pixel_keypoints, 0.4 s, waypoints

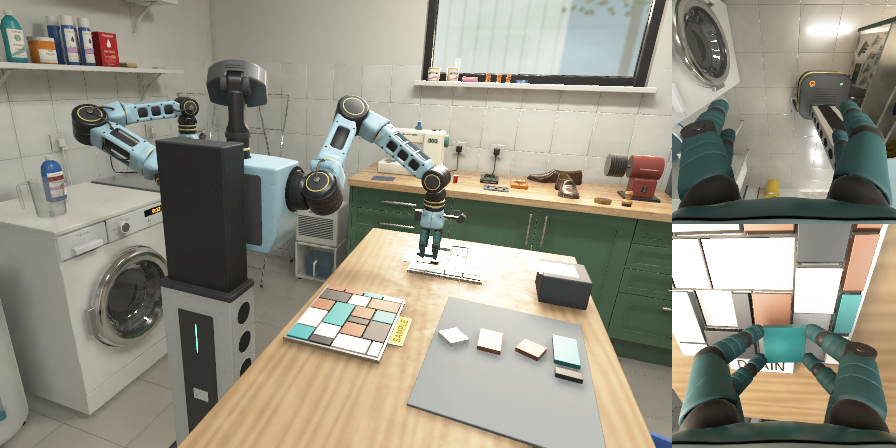R 282 77 1265, 1 92 40, -33 38 -86, 40, tips 19 -28 130, 19 28 131, -19 29 131, -19 -28 131. L -515 -186 1495, -4 95 32, 94 15 -32, 112, tips 19 66 131, 19 -66 131, -19 -66 131, -19 66 131. Base. Camera 522, 3 -95 -32

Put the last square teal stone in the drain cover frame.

R590484521588533517585542528t500515496i500476492m500476492r500524492 L352369500370423500340417500 B500500500
